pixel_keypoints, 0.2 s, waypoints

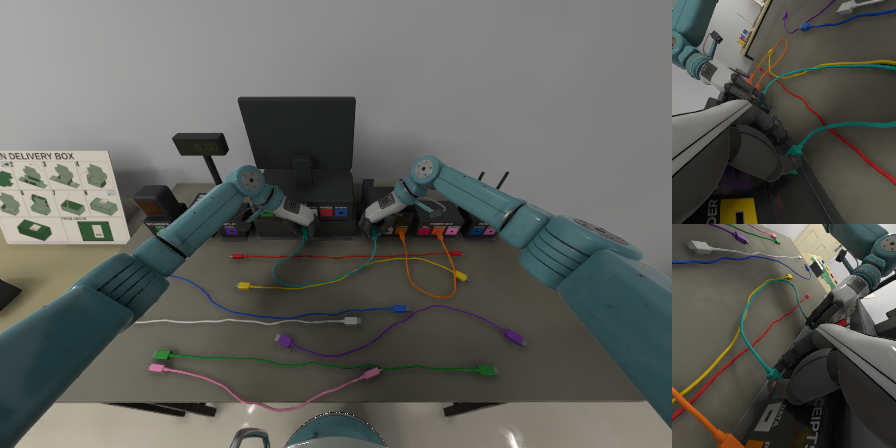R 112 26 646, -1 63 78, -99 8 -9, 8, tips 18 37 124, 22 61 126, 4 59 126. L -90 25 647, 4 51 86, -100 -5 8, 8, tips 18 -36 124, 24 -60 126, 5 -59 125. Base. Head 0 46. Camera 518, 0 -70 -71

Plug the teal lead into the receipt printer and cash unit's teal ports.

R546466513541507512535508514t501528487i498478491m501488495 L459473513464508511471508513t501473488i497520492m500510495 B500500500 E500500
